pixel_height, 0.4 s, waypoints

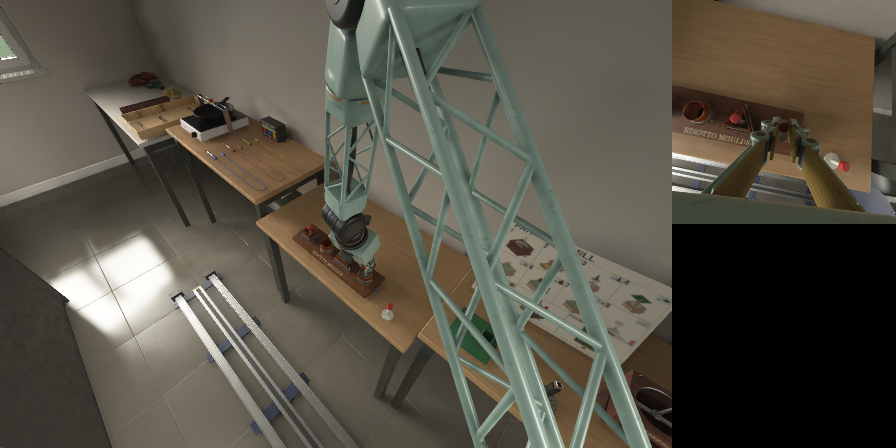R 106 778 593, 26 92 29, 76 -1 -65, 18. Base. Head 14 45. Camera 889, 0 70 71, 100 0 0

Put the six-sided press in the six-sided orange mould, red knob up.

R365264101500500500494 B500500500
